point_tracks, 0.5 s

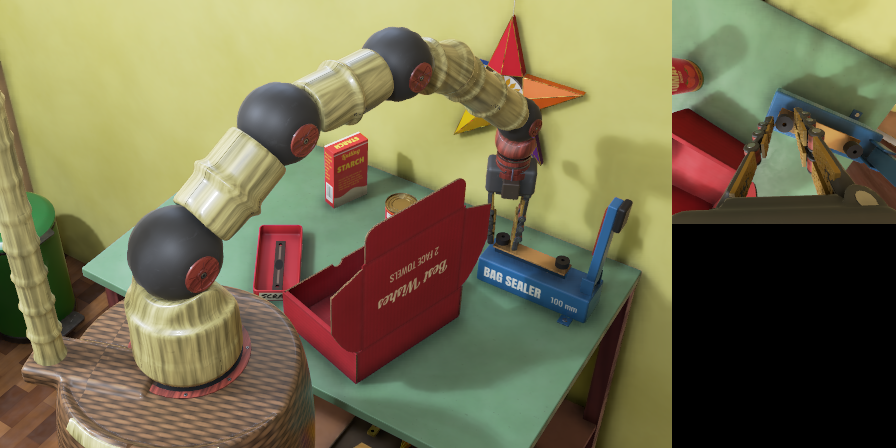R 332 21 2018, 0 76 65, 99 9 -11, 33. Base. Camera 1425, -1 -77 -64
0: (508.5, 186.3, 1.940)
1: (488.6, 232.5, 2.021)
2: (515.7, 234.9, 2.015)
base: (0.000, 0.000, 0.000)

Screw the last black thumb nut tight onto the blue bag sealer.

0: (509.8, 177.0, 1.926)
1: (481.5, 223.2, 2.009)
2: (525.1, 227.2, 1.999)
